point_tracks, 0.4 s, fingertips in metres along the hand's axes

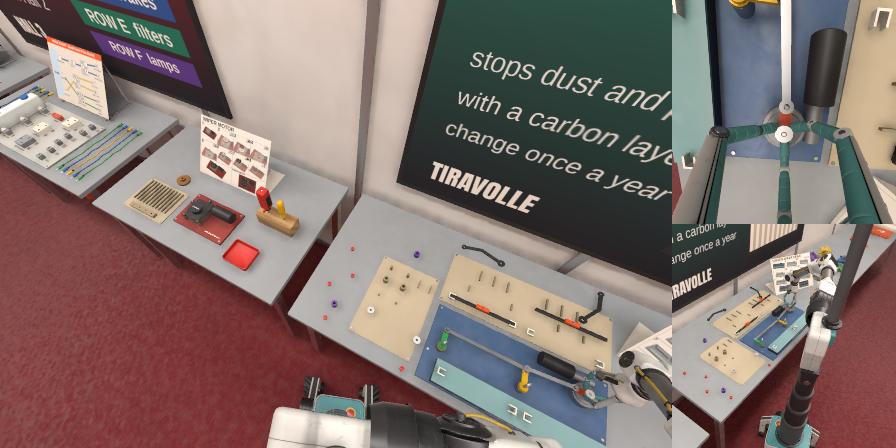R 827 554 978, 0 55 83, 81 -49 32, 21, tips 0 -16 199, 14 9 199, -15 10 199. Base. Camera 1180, -1 -55 -83
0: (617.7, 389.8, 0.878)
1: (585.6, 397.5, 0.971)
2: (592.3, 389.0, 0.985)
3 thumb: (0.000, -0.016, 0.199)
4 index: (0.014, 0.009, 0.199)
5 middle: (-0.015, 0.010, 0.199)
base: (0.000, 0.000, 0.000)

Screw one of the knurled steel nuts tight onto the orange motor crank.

0: (618.0, 389.9, 0.877)
1: (586.3, 395.2, 0.974)
2: (592.0, 391.4, 0.980)
3 thumb: (0.000, -0.001, 0.193)
4 index: (-0.009, -0.005, 0.190)
5 middle: (0.007, -0.005, 0.189)
base: (0.000, 0.000, -0.001)
